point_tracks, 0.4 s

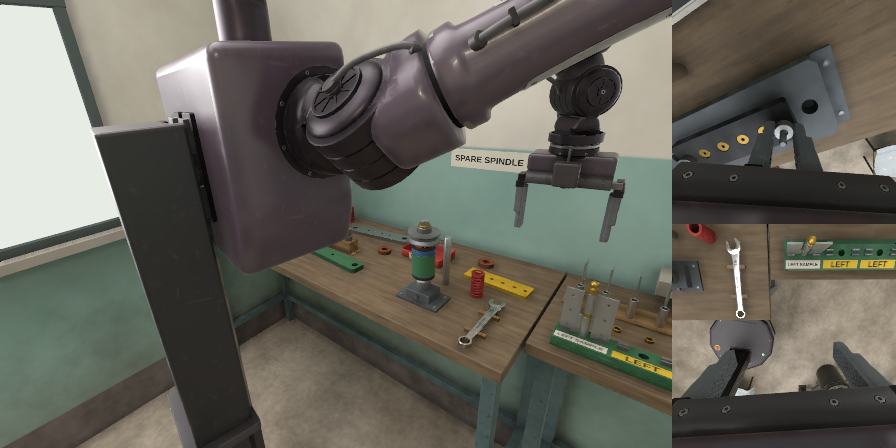R 370 3 567, 7 93 37, 77 18 -61, 110. L -254 8 1355, -7 94 34, 27 35 -90, 20. Base. Camera 561, -8 -92 -37
0: (571.6, 152.3, 0.522)
1: (515.5, 218.0, 0.606)
2: (607.7, 232.8, 0.527)
10: (270.9, 195.7, 1.314)
11: (271.3, 226.8, 1.337)
12: (270.3, 223.2, 1.373)
base: (0.000, 0.000, 0.000)

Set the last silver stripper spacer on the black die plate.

0: (571.8, 152.3, 0.522)
1: (515.6, 218.0, 0.606)
2: (607.8, 232.9, 0.527)
10: (271.2, 197.7, 1.317)
11: (271.2, 227.8, 1.348)
12: (270.7, 225.9, 1.367)
